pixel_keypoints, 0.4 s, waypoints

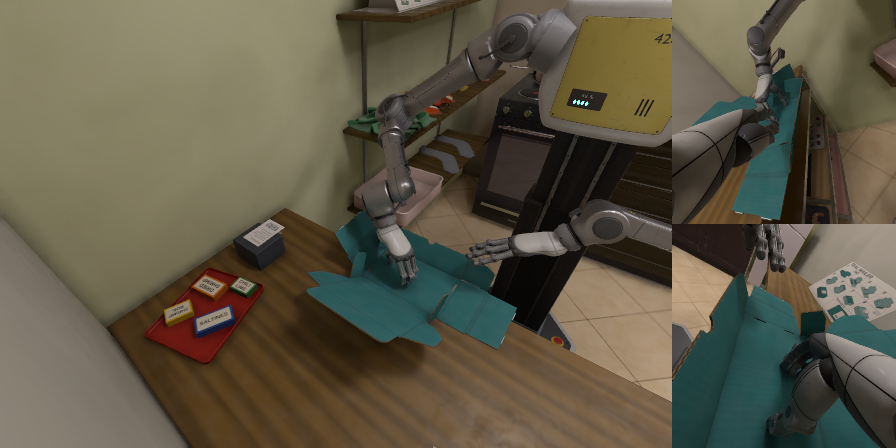R 192 136 954, 7 78 63, 44 54 -72, 68, tips 12 7 134, 25 92 135, 6 91 135, -11 93 131. L 463 117 852, -9 75 66, 97 21 -10, 39, tips 30 -104 101, 29 -154 104, 5 -166 110, -19 -154 108. Base. Camera 1599, -7 -77 -63

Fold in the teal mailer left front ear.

R564525510555556505570582512t500502501i500499501m500501500r500500500 L712504567700554563678548557t500500500i500500501m500500501r499497495 B500500500
